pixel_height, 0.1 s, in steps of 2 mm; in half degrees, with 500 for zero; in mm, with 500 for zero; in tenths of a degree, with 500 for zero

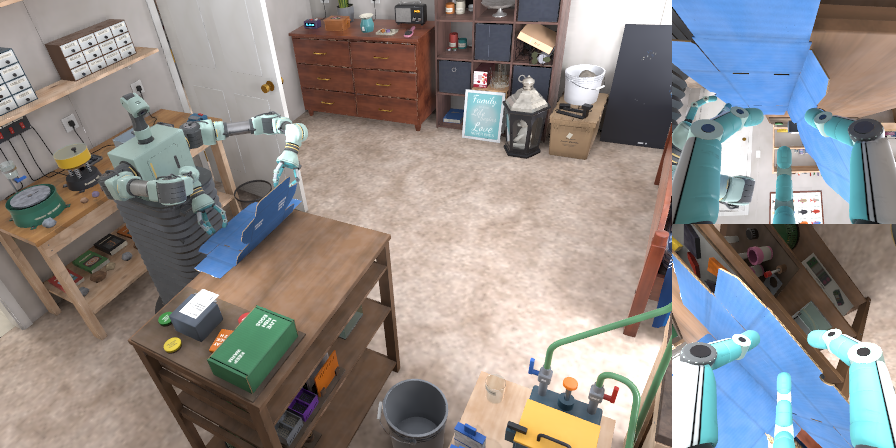R -665 1189 1641, 34 81 -48, 37 35 86, 59, tips 0 -38 147, 33 19 147, -32 19 147. L -380 1092 1757, -36 64 -67, 92 37 -13, 52, tips 0 34 146, 29 -17 147, -29 -16 147. Base. Camera 2053, -8 60 80, 99 13 0

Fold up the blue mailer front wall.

R216228429t500500500i500500500m500500500 L273186481533487500501t500500500i500500500m500500500 B500500500
